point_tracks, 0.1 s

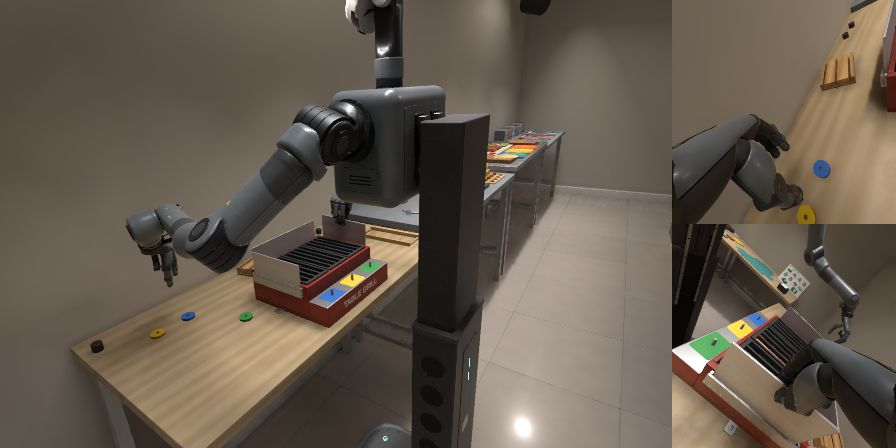R 28 -11 1409, -4 96 28, -54 21 -82, 0, tips 16 41 123, 24 56 124, 6 54 125, -14 42 56. L -490 156 1107, 6 94 33, 32 30 -90, 52, tips 17 -12 124, 27 -81 125, 6 -81 124, -13 -40 66. Base. Camera 656, -6 -94 -33
0: (343.7, 188.7, 1.376)
1: (343.7, 219.5, 1.417)
2: (341.0, 220.6, 1.401)
3: (0.016, 0.041, 0.123)
4: (0.024, 0.056, 0.124)
5: (0.006, 0.054, 0.125)
6: (-0.014, 0.042, 0.056)
10: (160.7, 237.9, 1.067)
11: (168.3, 280.9, 1.074)
12: (170.4, 270.6, 1.139)
13: (0.017, -0.012, 0.124)
14: (0.027, -0.081, 0.125)
15: (0.006, -0.081, 0.124)
16: (-0.013, -0.040, 0.066)
base: (0.000, 0.000, 0.000)

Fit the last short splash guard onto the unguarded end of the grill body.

0: (342.5, 190.0, 1.383)
1: (343.2, 220.8, 1.422)
2: (340.4, 221.9, 1.406)
3: (0.021, 0.071, 0.108)
4: (0.023, 0.040, 0.116)
5: (0.006, 0.038, 0.115)
6: (-0.013, 0.043, 0.056)
10: (160.6, 238.0, 1.067)
11: (168.2, 281.0, 1.074)
12: (170.2, 270.6, 1.140)
